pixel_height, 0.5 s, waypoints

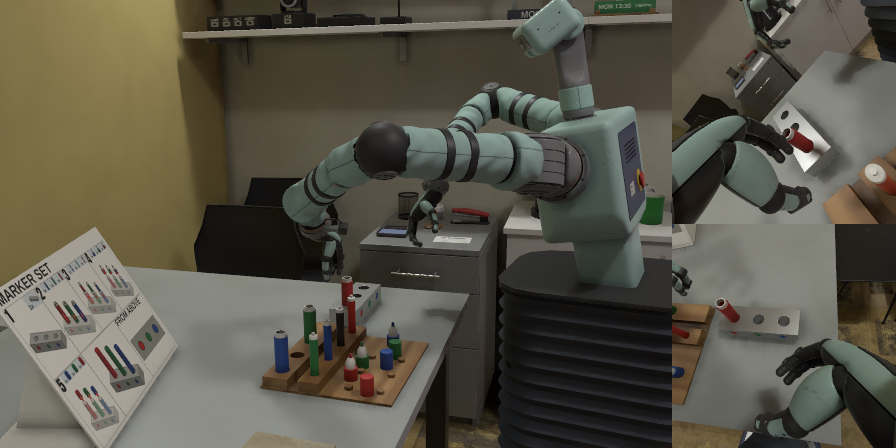R 196 438 1649, 10 64 -76, -64 63 45, 44, tips 13 11 104, 20 68 105, 6 67 105. L -23 471 1488, 0 100 -1, -34 -1 -94, 38, tips 12 -14 104, 20 -65 106, 5 -65 106. Base. Camera 610, -1 24 97, 100 3 0

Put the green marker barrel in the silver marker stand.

R425235172500500500499t500501501i500500500m500499501 L307290135501503500501t500500500i500500500m500500500 B500500500
